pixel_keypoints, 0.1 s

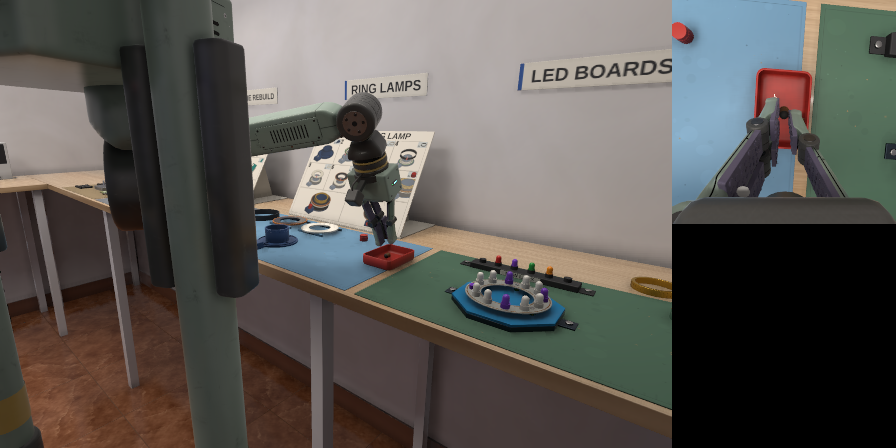R 103 21 778, 25 83 49, 79 11 -60, 9. Base. Camera 1096, 0 -97 -25

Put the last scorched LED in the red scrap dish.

R538445508546520504555522511 B500500500
